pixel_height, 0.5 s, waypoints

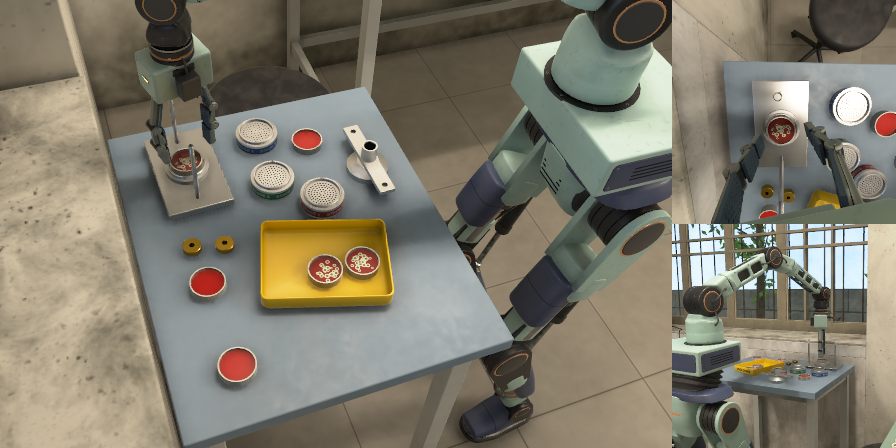R -201 848 853, 0 100 1, 80 -1 60, 70. Base. Camera 929, 4 78 63, 100 -5 0

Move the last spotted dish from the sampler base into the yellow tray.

R183147066500500501500 B500500500
